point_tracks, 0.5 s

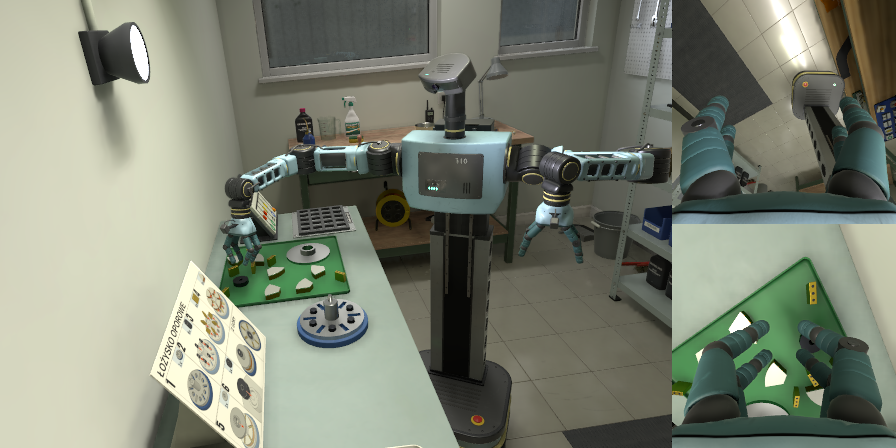R -292 108 1468, 0 97 22, -90 -10 42, 28, tips 19 -22 131, 19 22 131, -19 22 132, -19 -22 131. L 541 70 1183, 8 91 40, -91 -10 41, 112, tips 19 66 131, 19 -66 131, -19 -66 131, -19 66 131. Base. Camera 783, -8 -92 -40
0: (240.1, 220.2, 1.441)
1: (248.2, 258.6, 1.458)
2: (235.5, 256.6, 1.478)
3: (0.019, -0.022, 0.131)
4: (0.019, 0.022, 0.131)
5: (-0.019, 0.022, 0.132)
6: (-0.019, -0.022, 0.131)
10: (554.4, 206.6, 1.136)
11: (521.6, 247.7, 1.211)
12: (578.7, 254.0, 1.156)
13: (0.019, 0.066, 0.131)
14: (0.019, -0.066, 0.131)
15: (-0.019, -0.066, 0.131)
16: (-0.019, 0.066, 0.131)
base: (0.000, 0.000, 0.000)

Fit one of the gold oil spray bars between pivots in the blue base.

0: (226.0, 216.4, 1.535)
1: (230.4, 253.0, 1.550)
2: (222.0, 249.3, 1.582)
3: (0.019, -0.023, 0.131)
10: (554.4, 206.6, 1.136)
11: (521.5, 247.6, 1.211)
12: (578.7, 254.0, 1.156)
